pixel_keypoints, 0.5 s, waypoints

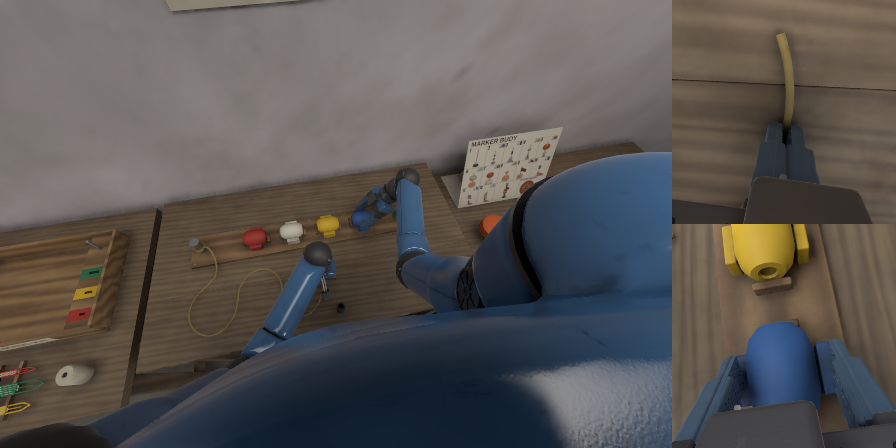R 98 -32 933, -59 50 64, -20 -85 48, 71. L -48 195 858, 0 50 87, 100 -6 3, 5. Base. Camera 856, 0 -50 -87

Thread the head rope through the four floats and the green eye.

R547456485528501483521467490 L481562480486580482482580483 B500500500
